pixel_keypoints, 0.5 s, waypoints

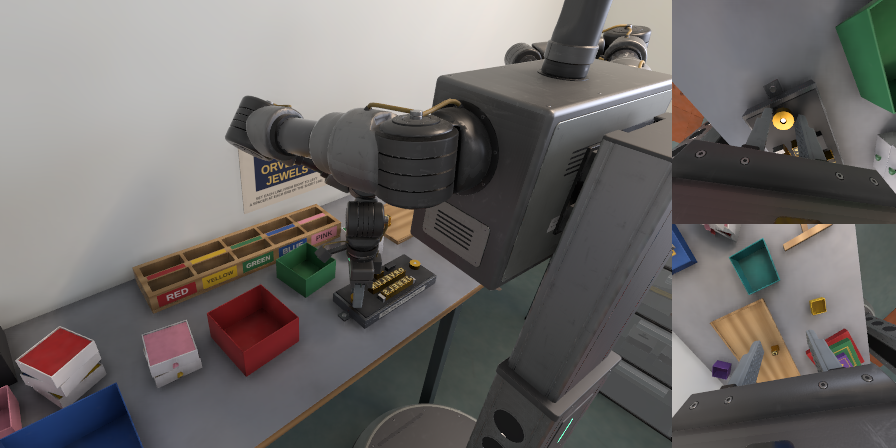R 483 -199 1260, -5 83 56, 50 50 -71, 60. L 48 164 946, -5 83 55, -2 -55 83, 33. Base. Camera 703, 4 -83 -55

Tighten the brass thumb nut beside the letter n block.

R667344500 L524543499509601483531609516 B500500500
